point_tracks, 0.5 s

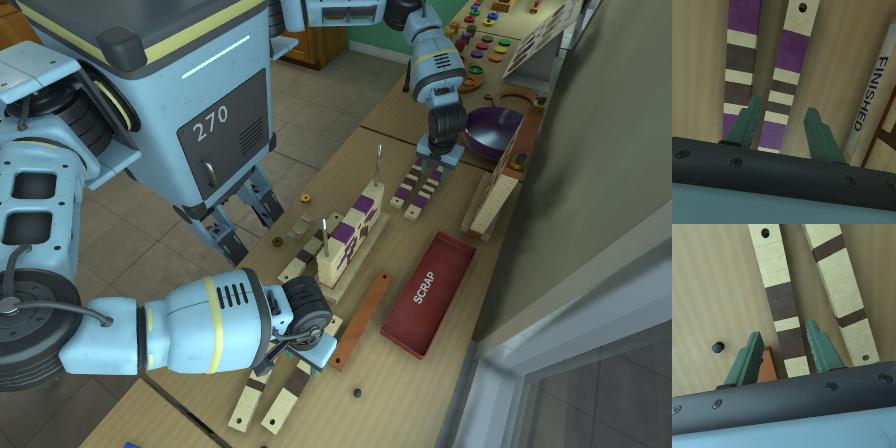R -67 273 609, -9 71 70, -85 -41 32, 48. L 288 -150 900, 14 44 89, 83 43 -34, 48. Base. Camera 733, -2 -58 -81
0: (302.3, 332.3, 0.525)
1: (315.8, 369.9, 0.598)
2: (287.7, 350.8, 0.619)
10: (439.7, 144.9, 0.793)
11: (444.0, 176.5, 0.888)
12: (422.1, 167.7, 0.911)
base: (0.000, 0.000, 0.000)

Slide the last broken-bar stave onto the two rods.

0: (302.3, 332.3, 0.525)
1: (315.8, 369.8, 0.598)
2: (287.7, 350.8, 0.619)
10: (438.1, 149.3, 0.805)
11: (442.6, 179.9, 0.900)
12: (421.1, 171.1, 0.923)
